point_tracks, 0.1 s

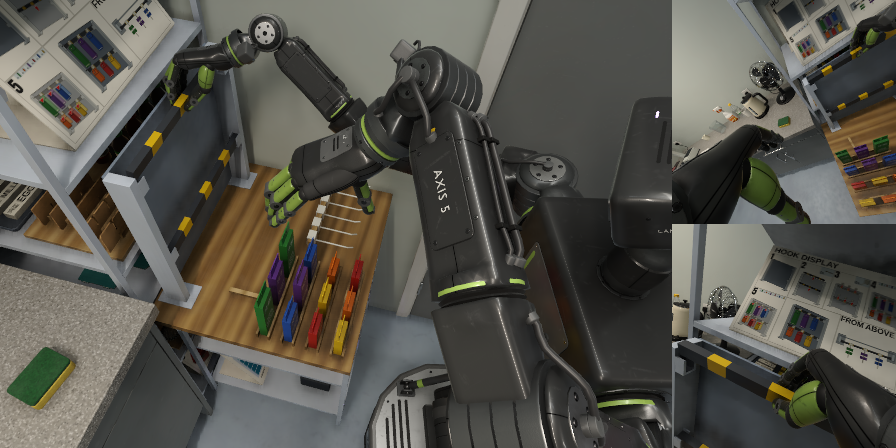R -308 -243 909, -45 76 47, -89 -38 -25, 9, tips 15 34 124, 20 59 126, 4 57 125, -12 55 121, -27 56 109. L -17 -24 591, -4 59 80, 100 3 2, 96, tips 15 12 123, 21 -106 124, 4 -106 125, -13 -107 122, -28 -104 102. Base. Camera 1044, 4 -59 -80
0: (199.5, 44.4, 0.853)
1: (187.7, 104.3, 0.913)
2: (173.5, 97.9, 0.906)
3: (0.015, 0.034, 0.124)
4: (0.020, 0.059, 0.126)
5: (0.004, 0.057, 0.125)
6: (-0.012, 0.055, 0.121)
7: (-0.027, 0.056, 0.109)
10: (323.7, 134.9, 0.495)
11: (366.8, 205.8, 0.592)
12: (277.4, 202.7, 0.590)
13: (0.015, 0.012, 0.123)
14: (0.021, -0.106, 0.124)
15: (0.004, -0.106, 0.125)
16: (-0.013, -0.107, 0.122)
17: (-0.028, -0.104, 0.102)
base: (0.000, 0.000, 0.000)

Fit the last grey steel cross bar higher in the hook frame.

0: (200.9, 46.7, 0.857)
1: (186.7, 105.2, 0.915)
2: (177.0, 100.7, 0.910)
3: (0.014, 0.053, 0.117)
4: (0.020, 0.048, 0.122)
5: (0.004, 0.054, 0.124)
6: (-0.012, 0.051, 0.120)
10: (324.2, 134.7, 0.495)
11: (367.2, 205.6, 0.593)
12: (277.8, 202.5, 0.590)
base: (0.000, 0.000, -0.001)
